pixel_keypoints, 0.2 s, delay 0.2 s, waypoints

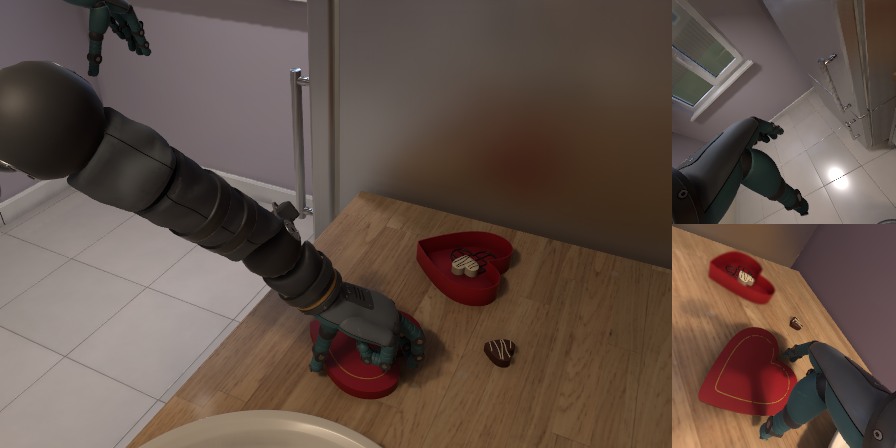R 35 168 742, 0 83 56, 99 -7 10, 96, tips 15 -12 123, 24 106 124, 7 107 125, -10 40 66, -22 39 60. L -364 -279 1003, 0 83 56, -45 50 -74, 96, tips 15 12 123, 21 -106 124, 4 -106 125, -13 -107 122, -28 -104 102. Camera 1492, 0 -83 -56

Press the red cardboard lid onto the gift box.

R529601509481716508571702508t500500500i500500500m500500500r500500500l500500500 L269144500259268500308238500
